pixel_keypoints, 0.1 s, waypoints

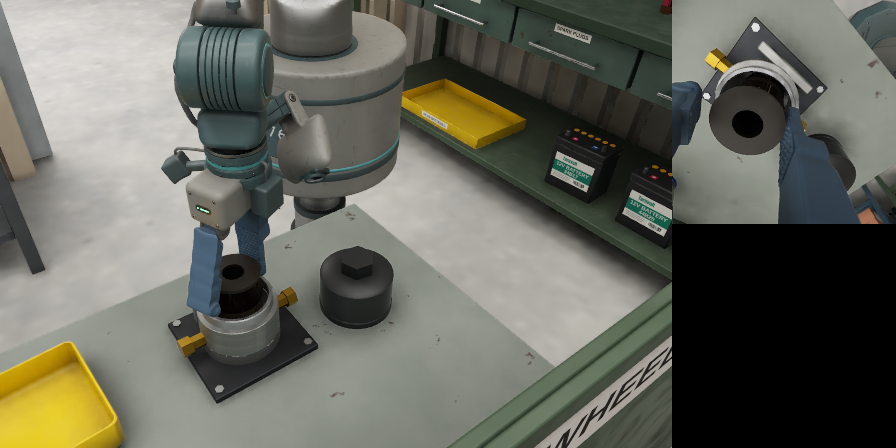R -103 49 686, -1 77 63, 49 -55 68, 74. Base. Camera 567, 1 -78 -62

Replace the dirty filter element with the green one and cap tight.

R403440501389599500436529500 B500499501
